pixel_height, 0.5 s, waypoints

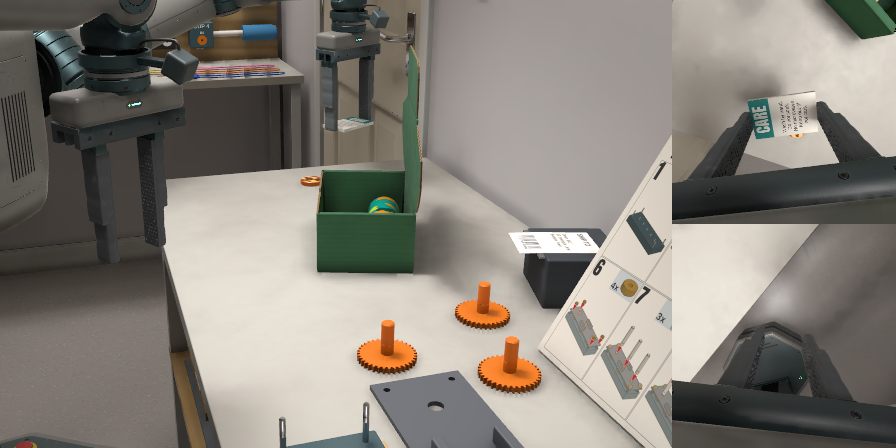R -215 322 782, 0 100 0, -63 0 -77, 50. L 26 357 1482, 1 100 0, -68 1 -74, 85. Base. Camera 501, 0 36 93, 100 -1 0

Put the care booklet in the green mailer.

R131241178500500500500 L341148144500438501497 B500500500
